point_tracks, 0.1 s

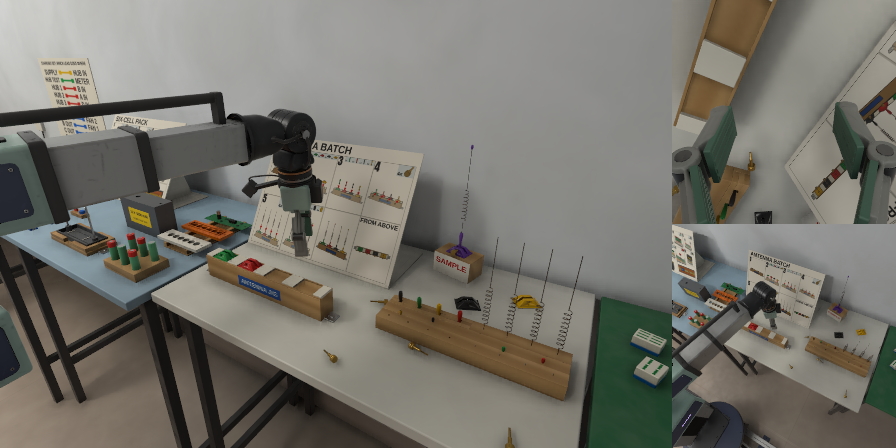R -65 34 800, 7 87 48, 6 -48 87, 68. Base. Camera 476, -2 -91 -41
0: (296.1, 185.8, 0.742)
1: (300.2, 251.7, 0.761)
2: (305.6, 229.1, 0.838)
base: (0.000, 0.000, 0.000)

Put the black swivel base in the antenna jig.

0: (338.7, 194.9, 0.714)
1: (351.6, 261.1, 0.738)
2: (339.4, 237.4, 0.812)
